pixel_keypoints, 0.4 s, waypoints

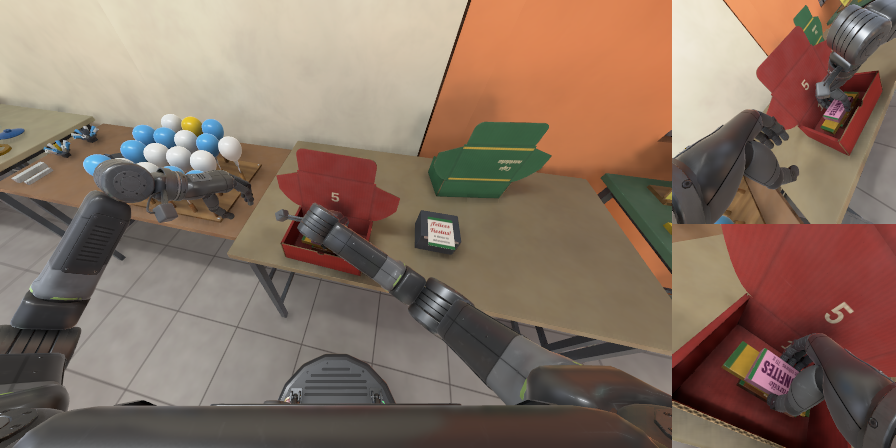R -24 39 709, 0 63 78, 28 -75 60, 52, tips 15 12 125, 21 79 125, 4 79 125, -13 79 122, -28 75 109. L -248 -42 574, 18 48 86, -72 66 -22, 42, tips 15 -18 125, 21 -75 125, 4 -75 125, -12 -76 122, -28 -78 109. Base. Head 0 50. Camera 632, 0 -63 -78

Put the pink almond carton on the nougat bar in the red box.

R490479500487533496495502504t500495500i500506500m500506500r500506500l500506500 L372428499392487498414461502t500500500i500500500m500500500r500500500l500500500 B500500500 E500499
